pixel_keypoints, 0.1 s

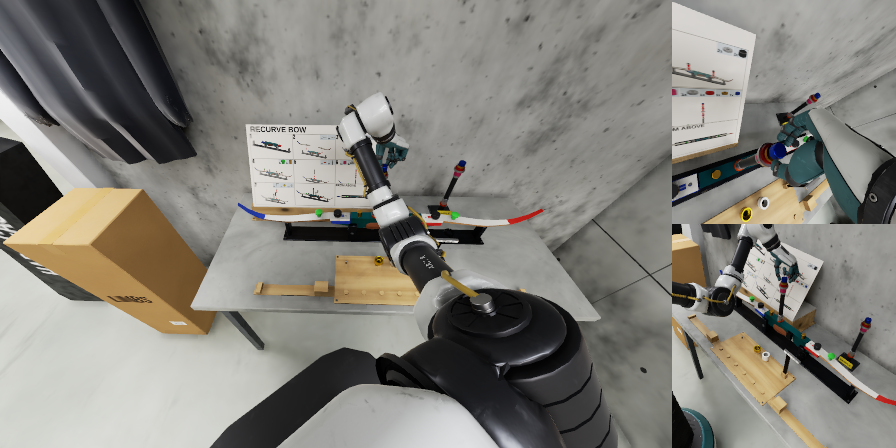R 160 -189 731, 0 68 73, 73 -50 47, 30, tips 15 25 124, 23 71 125, 6 69 125, -10 40 66, -21 39 59. Base. Head -34 47. Camera 756, 0 -68 -73

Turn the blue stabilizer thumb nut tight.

R557357507545416503556406509t500498500i500499501m500501500r500500501l500500500 B500500500
